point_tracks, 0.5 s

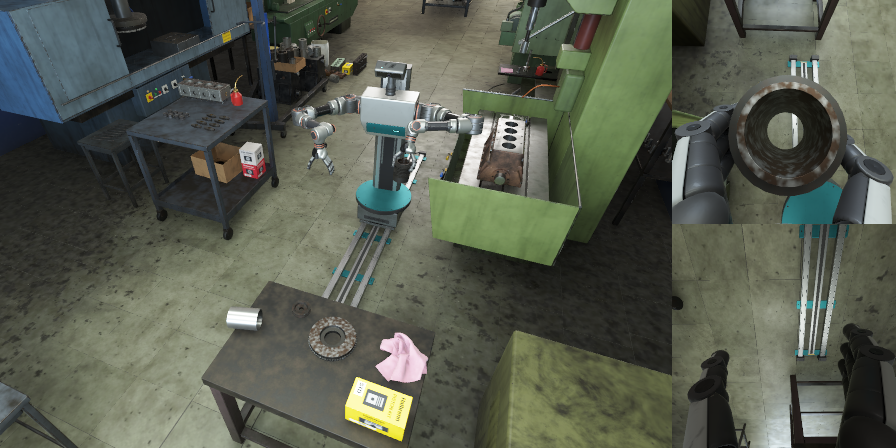R -94 -332 2367, 1 76 65, 95 19 -24, 126, tips 0 -75 145, 23 74 147, 0 74 147, -23 74 147. L 392 -330 2294, -24 96 14, -90 -27 34, 89, tips 0 57 144, 23 -46 147, 0 -50 147, -23 -46 147. Base. Camera 1453, -1 -76 -64
0: (318.7, 150.3, 2.290)
1: (308.1, 166.0, 2.385)
2: (331.0, 169.8, 2.350)
3: (0.000, -0.075, 0.145)
4: (0.023, 0.074, 0.147)
5: (0.000, 0.074, 0.147)
6: (-0.023, 0.074, 0.147)
10: (407.6, 146.1, 2.277)
11: (393.3, 164.3, 2.312)
12: (411.2, 168.5, 2.275)
13: (0.000, 0.057, 0.144)
14: (0.023, -0.046, 0.147)
15: (0.000, -0.050, 0.147)
16: (-0.023, -0.046, 0.147)
base: (0.000, 0.000, 0.000)

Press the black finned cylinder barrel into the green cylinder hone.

0: (318.8, 149.9, 2.290)
1: (308.2, 165.6, 2.385)
2: (331.1, 169.4, 2.350)
10: (407.9, 144.9, 2.275)
11: (394.7, 163.4, 2.308)
12: (410.2, 167.1, 2.276)
13: (0.000, 0.029, 0.143)
14: (0.023, -0.031, 0.146)
15: (0.000, -0.034, 0.146)
16: (-0.023, -0.031, 0.146)
base: (-0.059, 0.004, 0.171)
